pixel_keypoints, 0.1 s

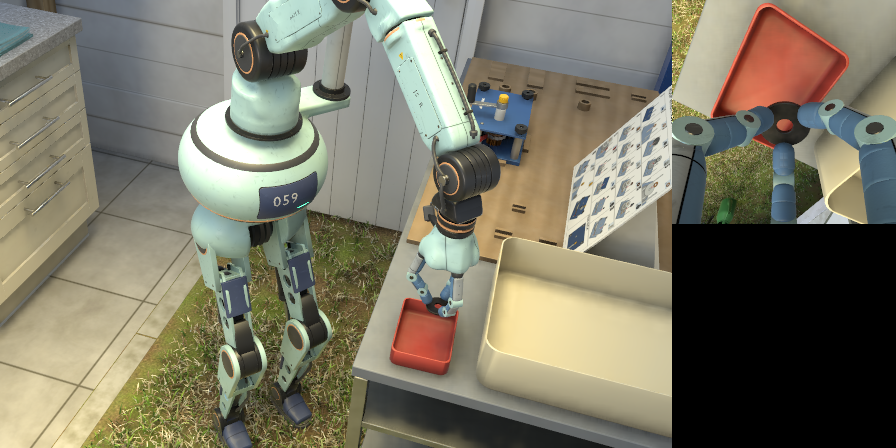R 171 125 1223, -8 80 60, 97 20 -14, 25, tips 0 -18 146, 19 10 146, -20 12 146. Base. Camera 1755, 8 -80 -59

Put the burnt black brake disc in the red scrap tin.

R612532502591612501608618503t500511495i484492492m516491492 B500500500
